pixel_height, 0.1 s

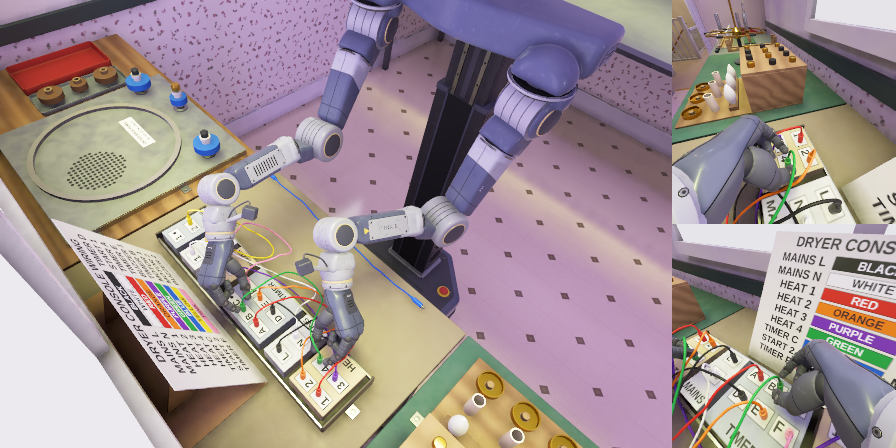R -146 834 452, 47 83 -29, -52 0 -86, 9, tips 15 30 124, 15 64 126, 6 44 71, -10 41 63, -22 40 56. L 26 833 342, -42 82 -39, -69 -1 72, 9, tips 15 -30 124, 15 -65 125, 6 -43 73, -10 -40 66, -22 -39 59. Base. Camera 920, 5 78 63, 100 -7 0

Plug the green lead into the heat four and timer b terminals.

R240300087500500500499t500500500i500500500m500499503r500500501l501500502 L321352087500500500501t500500500i499499500m500500501r500500500l500500500 B500500500
